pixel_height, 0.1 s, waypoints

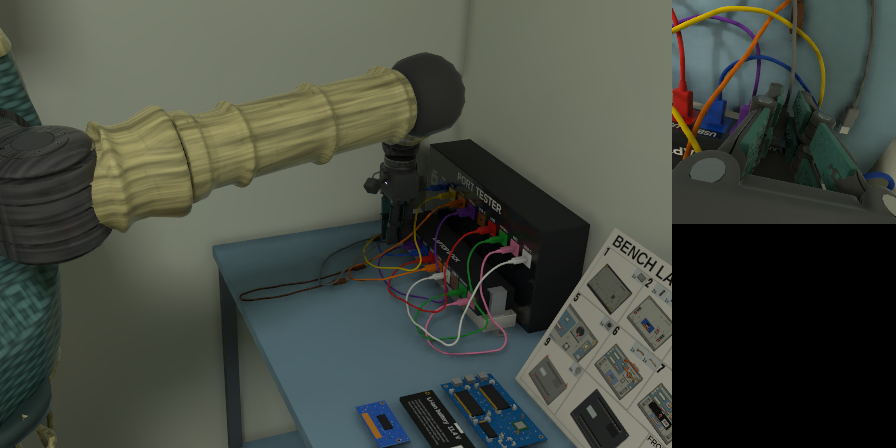R 137 798 1546, -1 100 -1, -35 0 94, 14. Base. Camera 862, 1 45 89, 100 -2 0

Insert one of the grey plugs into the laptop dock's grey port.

R400231065500500499486 B501500500
